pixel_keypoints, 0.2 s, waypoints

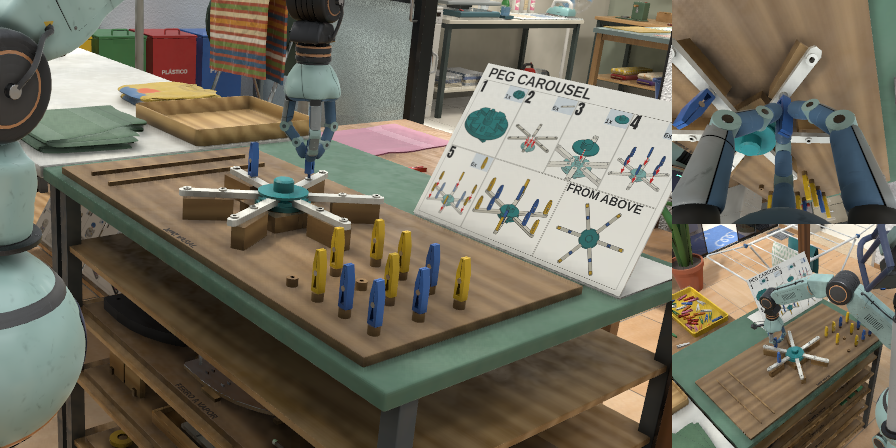R -44 -124 1435, -4 95 30, 94 14 -31, 10, tips 0 -11 145, 12 7 147, -14 7 146. Base. Camera 1302, 8 -94 -32

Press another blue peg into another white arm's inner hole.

R476287501468392499479393502t500506497i485496492m515496493
